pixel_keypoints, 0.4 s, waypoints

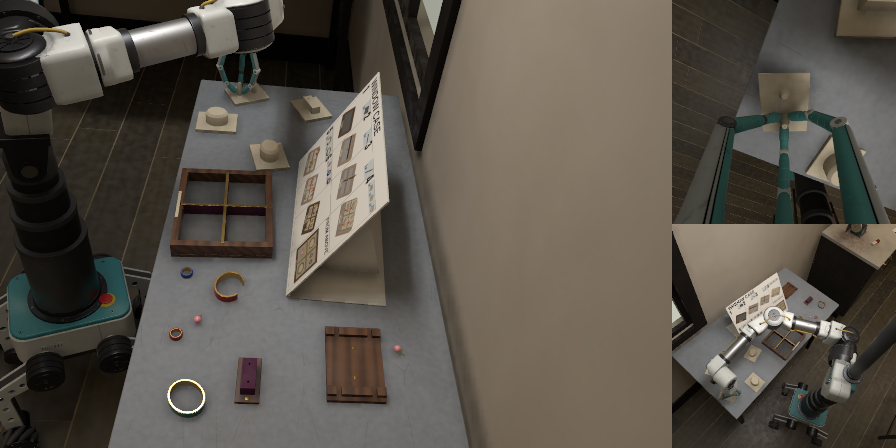R -258 -365 1601, -12 72 68, -3 68 -73, 13, tips 0 -12 200, 12 7 200, -11 7 201. Base. Camera 1707, 12 -72 -68

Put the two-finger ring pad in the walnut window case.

R404229496404289493402294499t500506497i491495496m508495496 B500500500
